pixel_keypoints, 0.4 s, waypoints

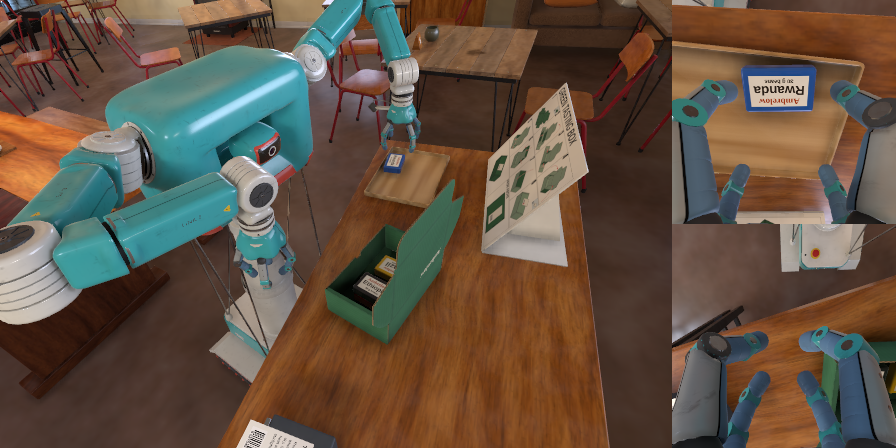R -130 90 732, 1 70 71, 99 -8 6, 39, tips 0 -26 123, 26 0 123, 0 26 123, -27 0 123. L 202 -259 1190, 9 73 67, -45 -58 68, 98, tips 0 56 123, 56 0 123, 0 -56 123, -56 0 123. Base. Camera 719, -8 -74 -67

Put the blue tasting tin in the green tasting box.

R422503500418570500446566500i500500500m500500500r500500500 L558347534547385533568411530t500501500i500500500m500499500r500500500
